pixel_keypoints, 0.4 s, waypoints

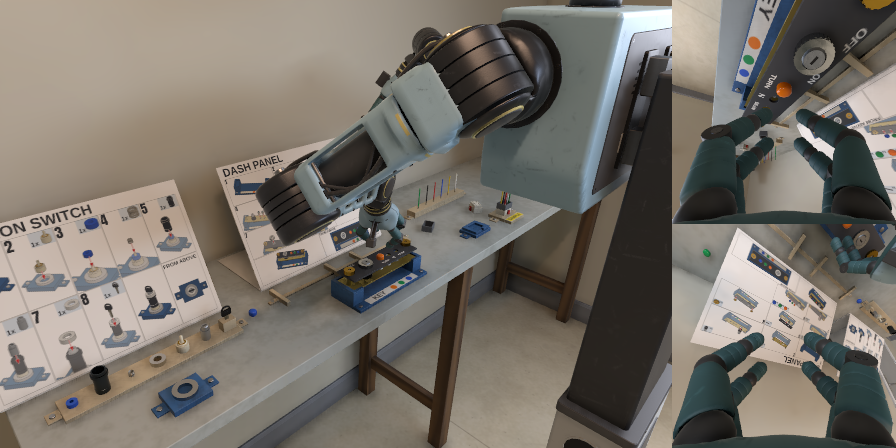R 83 -226 1136, -54 71 46, -19 43 -88, 40, tips 19 -28 131, 19 28 131, -19 28 131, -19 -28 131. L 108 27 1119, 16 50 85, -96 -13 25, 23, tips 18 20 131, 19 -20 131, -19 -19 131, -19 19 131. Base. Camera 1454, 1 -90 -44

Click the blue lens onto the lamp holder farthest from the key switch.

R564293500535350503532362497t501500499i500501500m500500499r500499501 L536456463519500462541499476t500502500i500498500m500498500r500502500 B500500500
